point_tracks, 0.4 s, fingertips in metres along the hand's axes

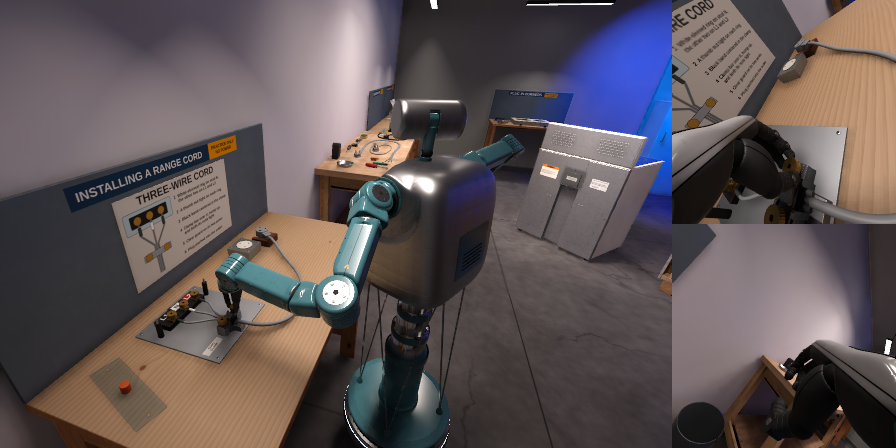R 417 -147 1656, -47 46 75, -37 -88 30, 18, tips 17 23 106, 17 70 108, 6 44 75. L -309 247 964, -4 89 45, 58 39 -72, 15, tips 16 -32 124, 24 -63 126, 6 -61 125. Base. Camera 723, 4 -89 -45
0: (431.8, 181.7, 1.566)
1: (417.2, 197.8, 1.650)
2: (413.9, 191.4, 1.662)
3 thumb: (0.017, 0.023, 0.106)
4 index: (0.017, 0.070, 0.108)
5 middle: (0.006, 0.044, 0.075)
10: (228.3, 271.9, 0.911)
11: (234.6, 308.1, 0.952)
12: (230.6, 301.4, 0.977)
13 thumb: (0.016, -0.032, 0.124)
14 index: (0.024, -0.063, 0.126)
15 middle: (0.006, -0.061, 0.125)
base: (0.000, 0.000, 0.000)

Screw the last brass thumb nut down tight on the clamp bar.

0: (431.8, 181.6, 1.566)
1: (417.2, 197.7, 1.650)
2: (413.9, 191.4, 1.662)
10: (228.1, 271.7, 0.910)
11: (233.2, 306.5, 0.956)
12: (231.8, 302.4, 0.972)
13 thumb: (0.017, -0.057, 0.114)
14 index: (0.022, -0.048, 0.120)
15 middle: (0.005, -0.051, 0.120)
